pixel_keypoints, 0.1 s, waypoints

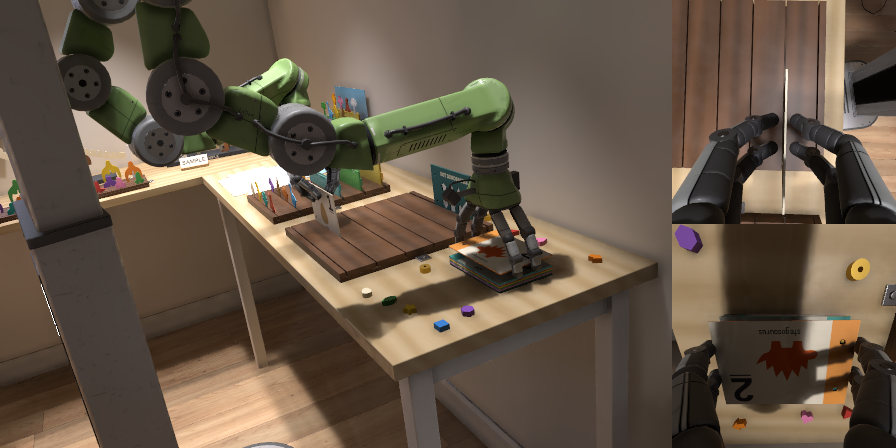R 275 50 1042, 14 93 34, -40 -26 88, 126, tips 19 -79 143, 18 81 142, -18 80 142, -18 -80 142. L -32 -67 1307, 29 96 2, -91 28 -31, 12, tips 18 14 146, 18 -14 147, -18 -14 146, -18 15 146. Base. Camera 454, -16 -93 -34

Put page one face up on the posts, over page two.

R651445501684564500631526501t500514505i500481507m500483506r500518506 L467374500479454501488450499t500494501i500507500m500507500r500495500 B500500500
